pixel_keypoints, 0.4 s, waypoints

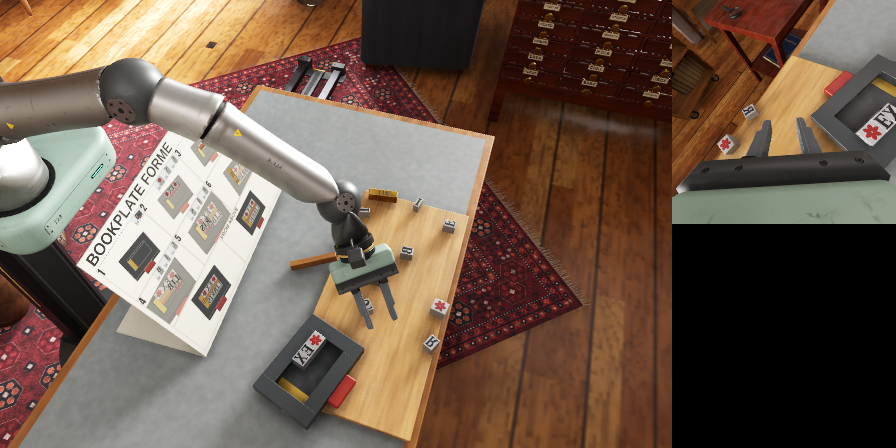R 80 166 929, 34 92 22, -94 35 -2, 35. Base. Camera 927, -3 -59 -80

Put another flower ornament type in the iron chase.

R545541525595597531578629509
